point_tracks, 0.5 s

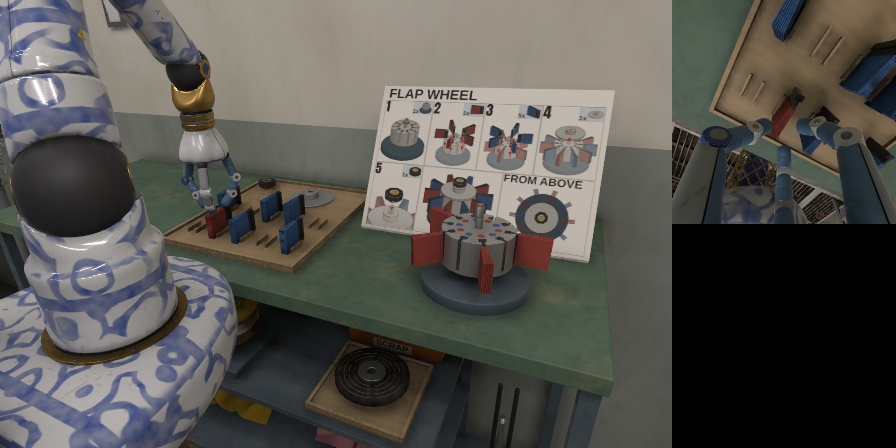R -242 -43 889, 6 90 43, 92 13 -38, 33, tips 0 -24 146, 21 13 146, -21 12 147. Base. Camera 411, -5 -90 -43
0: (201.4, 142.0, 0.837)
1: (201.8, 199.9, 0.899)
2: (223.5, 202.8, 0.879)
3: (0.000, -0.024, 0.146)
4: (0.021, 0.013, 0.146)
5: (-0.021, 0.012, 0.147)
base: (0.000, 0.000, 0.000)

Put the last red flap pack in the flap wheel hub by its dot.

0: (202.8, 149.3, 0.843)
1: (204.8, 206.7, 0.903)
2: (222.8, 209.3, 0.886)
3: (0.000, -0.019, 0.146)
4: (0.017, 0.010, 0.146)
5: (-0.016, 0.009, 0.147)
